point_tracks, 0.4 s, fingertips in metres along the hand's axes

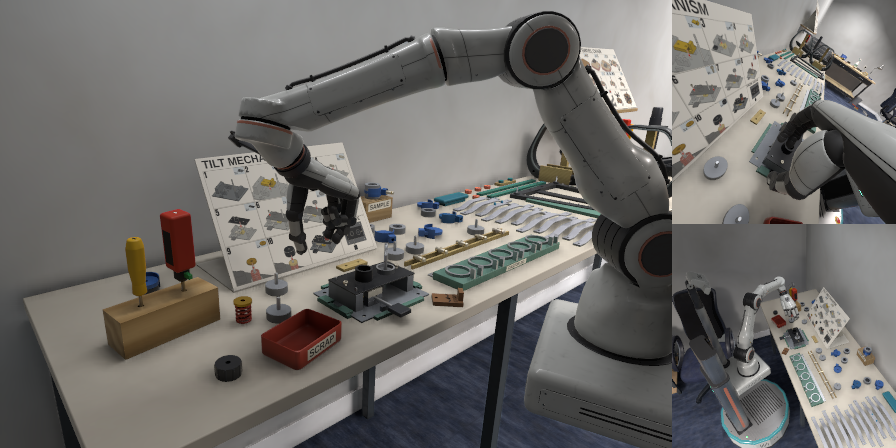R -36 29 960, -4 89 45, 73 -28 62, 60, tips 21 26 177, 33 107 178, 9 107 178, -14 57 94, -31 56 84. Base. Camera 476, 1 -95 -31
0: (318.2, 181.4, 0.906)
1: (301.3, 243.3, 0.935)
2: (331.6, 231.5, 0.985)
3 thumb: (0.021, 0.026, 0.177)
4 index: (0.033, 0.107, 0.178)
5 middle: (0.009, 0.107, 0.178)
6 ring: (-0.014, 0.057, 0.094)
7 little: (-0.031, 0.056, 0.084)
base: (0.000, 0.000, 0.000)

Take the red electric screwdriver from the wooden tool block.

0: (270.2, 157.1, 0.872)
1: (260.1, 225.4, 0.881)
2: (276.1, 211.3, 0.953)
4 index: (0.034, 0.107, 0.178)
6 ring: (-0.014, 0.057, 0.093)
7 little: (-0.030, 0.056, 0.084)
